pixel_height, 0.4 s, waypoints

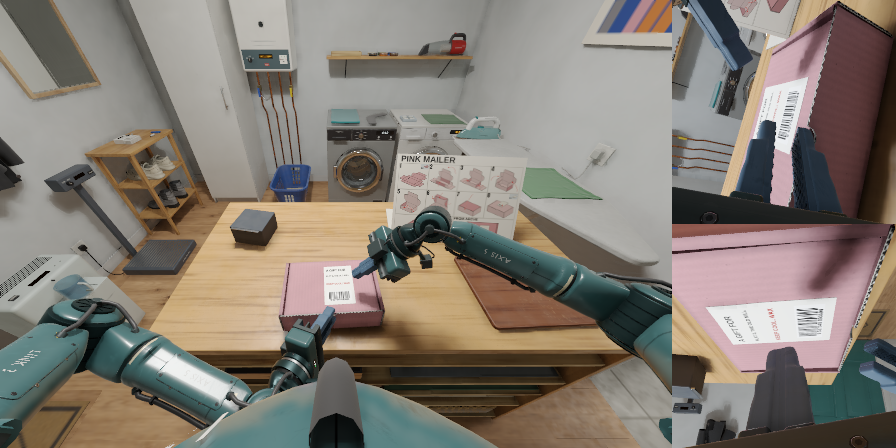R 53 434 336, -62 78 5, 13 17 -98, 0. L -15 469 245, 42 26 87, 7 95 -31, 14. Base. Head 0 40. Camera 571, 0 64 77, 100 0 0

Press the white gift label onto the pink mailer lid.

R343291102500508500500 L285313123500500500500 B500500500
